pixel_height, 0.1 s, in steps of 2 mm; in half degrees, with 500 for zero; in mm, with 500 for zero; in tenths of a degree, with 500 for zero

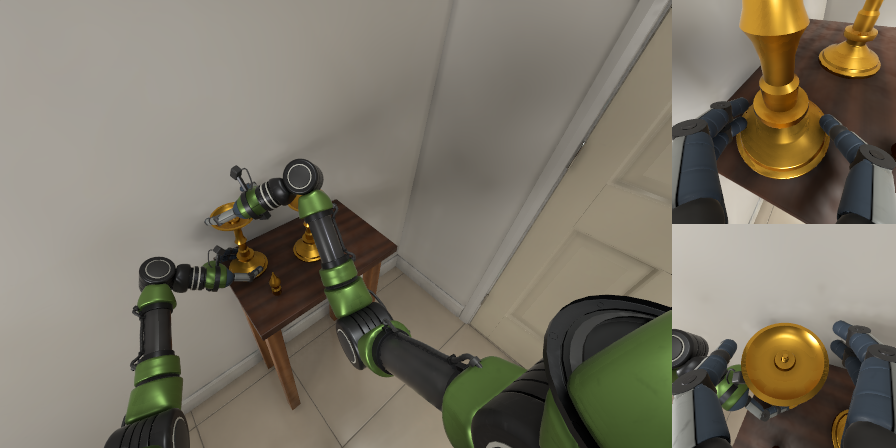R -266 439 553, -72 48 49, 52 -8 85, 106, tips 0 -63 146, 12 61 147, -12 60 147. L -269 649 548, 41 46 79, 85 11 -51, 80, tips 0 49 145, 12 -46 147, -12 -49 146. Base. Camera 1478, 0 67 74, 100 0 0

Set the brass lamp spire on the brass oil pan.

R232204527489506487479t500511500i500488500m500488500 L245262412499500500499t500500500i500500500m500503500 B500500500
